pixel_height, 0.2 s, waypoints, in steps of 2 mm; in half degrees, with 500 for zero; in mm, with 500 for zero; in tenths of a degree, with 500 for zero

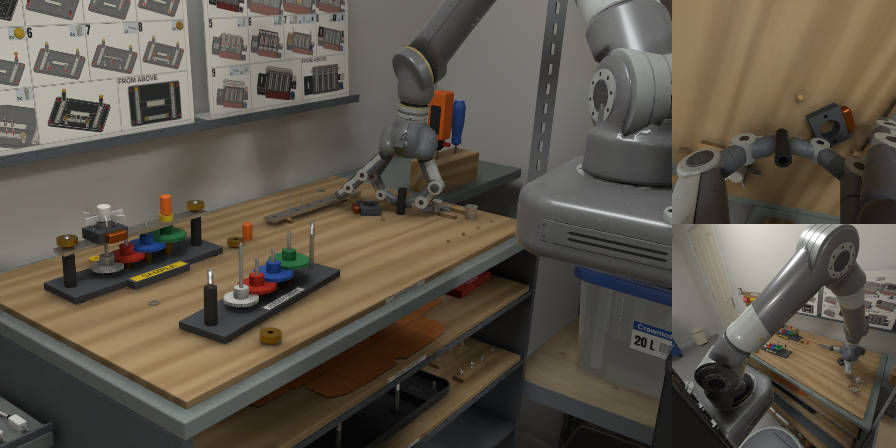R 146 462 1519, -7 100 3, -94 -7 34, 13, tips 0 -21 158, 30 118 163, 0 15 160, -30 120 161. Base. Camera 1375, 1 32 95, 100 -4 0

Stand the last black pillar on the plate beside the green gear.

R399195465500499500487t500503499i500498502m500496499r500496503 B500500501
